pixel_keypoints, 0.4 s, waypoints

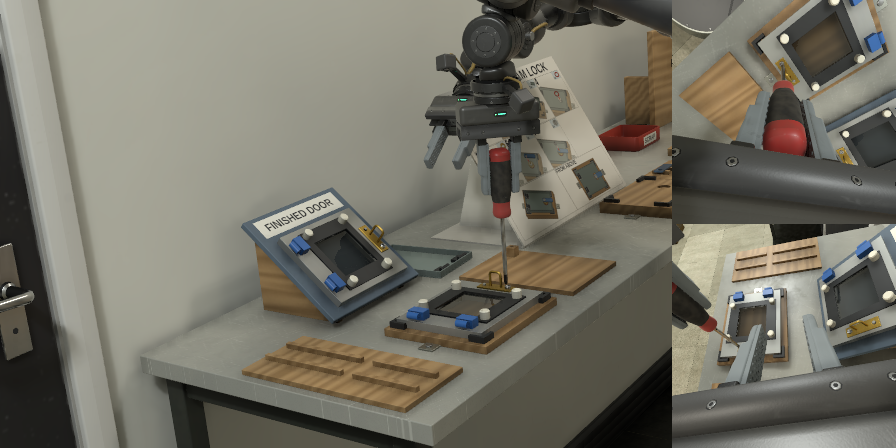R 168 -100 1659, -39 76 -53, -84 -6 54, 38. L 235 -57 1539, 8 96 27, -100 9 -2, 30. Base. Camera 560, -11 -96 -27

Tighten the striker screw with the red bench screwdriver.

R632322500 L657318502658444496666439505
